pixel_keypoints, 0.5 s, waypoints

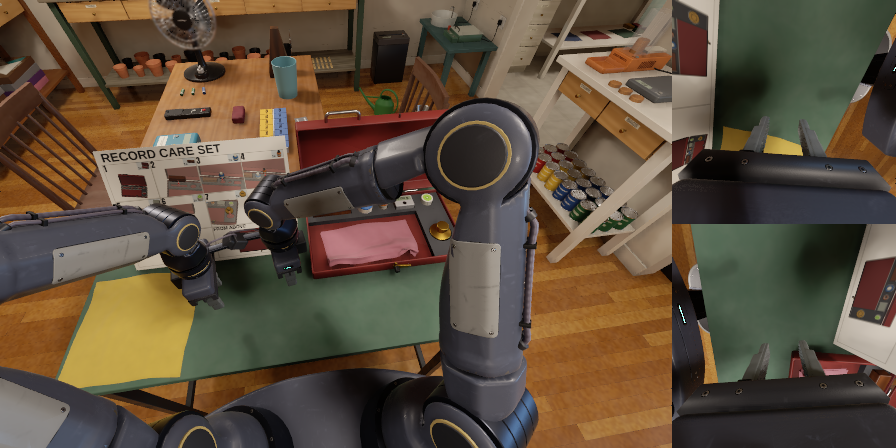R -104 104 652, 0 62 78, -32 -74 59, 41. L -252 146 621, 1 62 79, 32 74 -59, 41. Base. Head -9 52. Camera 675, 0 -62 -78

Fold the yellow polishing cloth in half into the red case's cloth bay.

R333559445361621454355586453 L233622411278679425276638425 B500500500 E499500
